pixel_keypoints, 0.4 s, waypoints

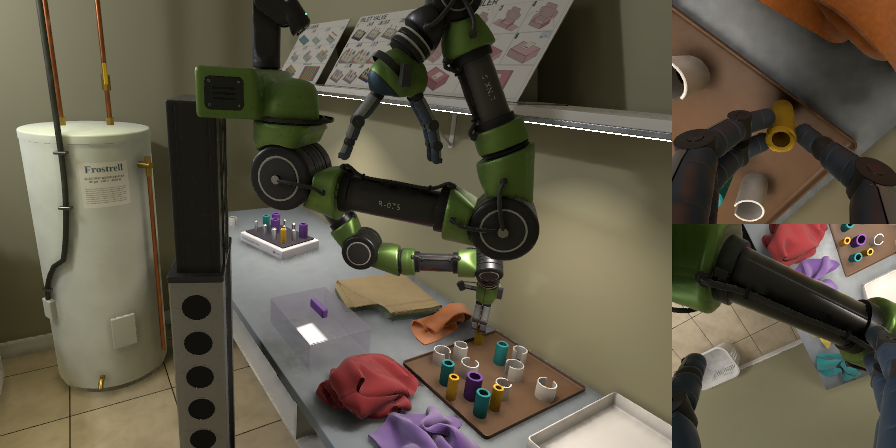R 88 -115 708, -6 95 32, 99 1 16, 126, tips 0 -75 146, 12 74 147, -12 74 147. L 427 300 1304, -6 95 31, 48 -25 84, 16, tips 0 17 145, 12 -15 146, -12 -17 147. Base. Camera 1590, 5 -95 -32

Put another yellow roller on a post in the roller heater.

R561274500509389500597393500 L649591498644644493642648503t500491496i500506498m500507497 B500500500
